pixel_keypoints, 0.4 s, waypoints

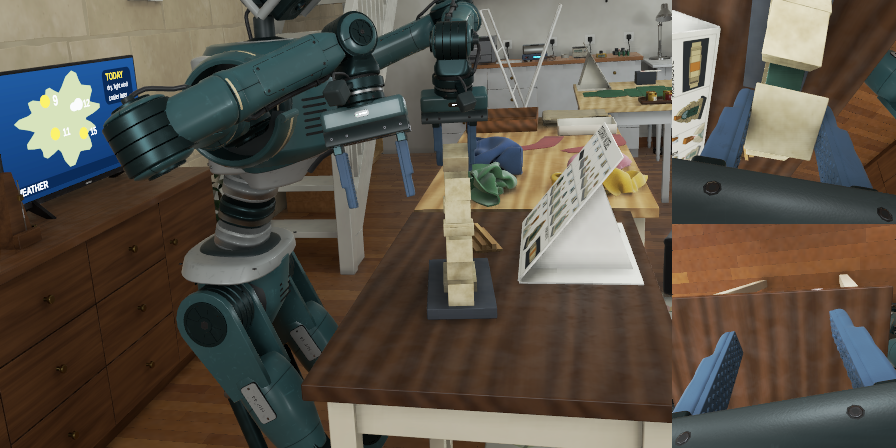R 59 -40 1032, 21 98 2, -96 20 17, 66. L 211 -118 1370, 10 87 48, -99 3 15, 43. Base. Camera 522, -7 -96 -26

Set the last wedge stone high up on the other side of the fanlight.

R525320500 L616307502603405501634402502
